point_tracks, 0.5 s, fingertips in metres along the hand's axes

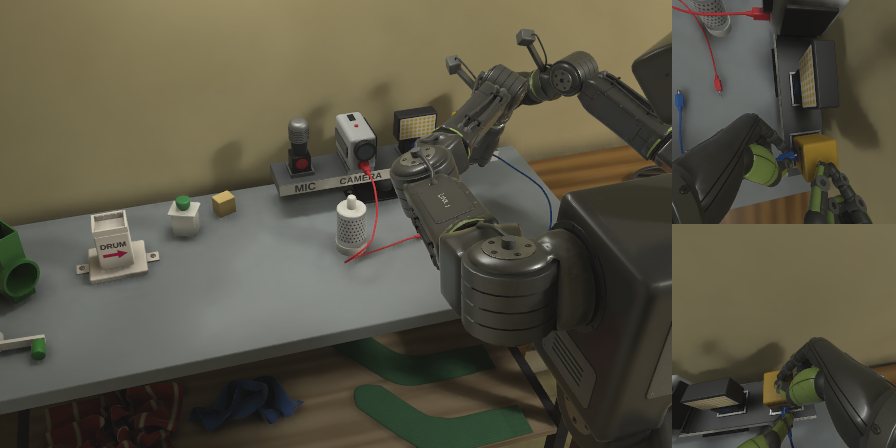R 270 -221 1551, -73 54 42, 9 -53 85, 0, tips 16 41 123, 17 54 124, 7 44 69, -10 41 61, -22 40 55. L 271 -158 1539, 35 -1 94, 61 -76 -24, 0, tips 13 -38 122, 16 -58 126, 7 -45 63, -10 -43 56, -22 -41 51. Base. Camera 926, 0 -79 -61
0: (525.4, 71.2, 1.501)
1: (474.3, 111.5, 1.542)
2: (473.7, 107.3, 1.559)
3 thumb: (0.016, 0.041, 0.123)
4 index: (0.017, 0.054, 0.124)
5 middle: (0.007, 0.044, 0.069)
6 ring: (-0.010, 0.041, 0.061)
7 little: (-0.022, 0.040, 0.055)
10: (463.2, 135.5, 1.427)
11: (478.8, 137.0, 1.537)
12: (472.1, 145.1, 1.542)
13 thumb: (0.013, -0.038, 0.122)
14 index: (0.016, -0.058, 0.126)
15 middle: (0.007, -0.045, 0.063)
16 ring: (-0.010, -0.043, 0.056)
17 little: (-0.022, -0.041, 0.051)
base: (0.000, 0.000, 0.000)

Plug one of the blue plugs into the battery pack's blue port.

0: (523.1, 76.8, 1.509)
1: (473.0, 117.7, 1.550)
2: (472.4, 113.6, 1.567)
3 thumb: (0.015, 0.039, 0.124)
4 index: (0.016, 0.055, 0.125)
5 middle: (0.007, 0.044, 0.068)
6 ring: (-0.010, 0.041, 0.060)
7 little: (-0.021, 0.040, 0.055)
10: (461.7, 136.4, 1.430)
11: (477.5, 137.0, 1.540)
12: (470.7, 145.1, 1.545)
13 thumb: (0.020, -0.069, 0.107)
14 index: (0.024, -0.021, 0.104)
